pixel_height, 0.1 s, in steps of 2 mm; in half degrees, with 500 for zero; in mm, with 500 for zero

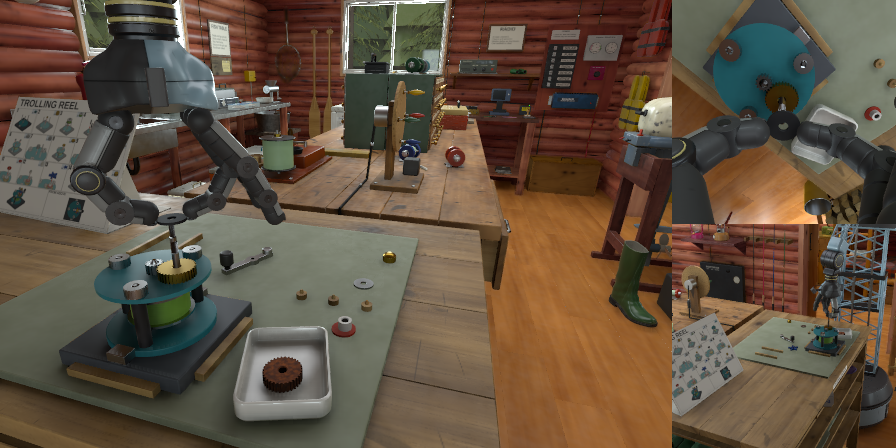R -175 150 408, 0 100 1, 90 0 44, 23, tips 0 -25 158, 30 106 170, 0 22 160, -30 105 171. Camera 1223, 0 35 93, 100 -1 0

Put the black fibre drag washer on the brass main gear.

R172229529500500500485t500502499i500500500m500496498
